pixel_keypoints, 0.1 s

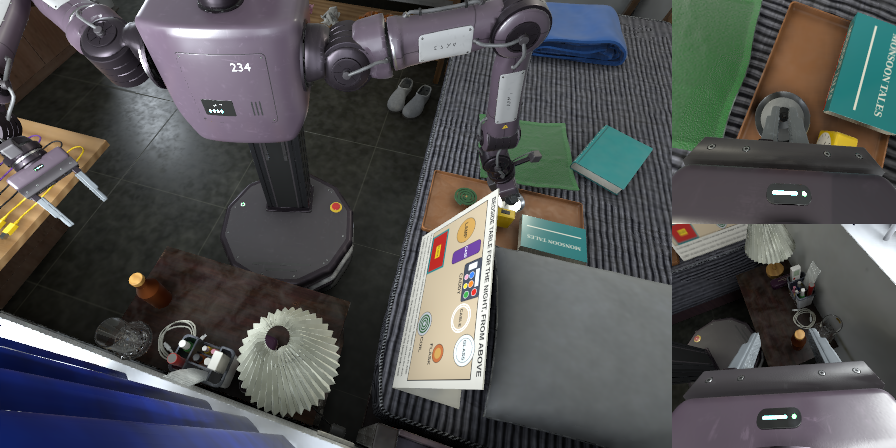R -534 -33 749, 57 73 38, -60 69 -41, 70. L 532 -83 1054, 58 44 68, -5 86 -51, 12. Base. Camera 973, -1 -51 -86

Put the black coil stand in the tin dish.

R200409500268455500231497500 L664429509675470505673451512 B500500500
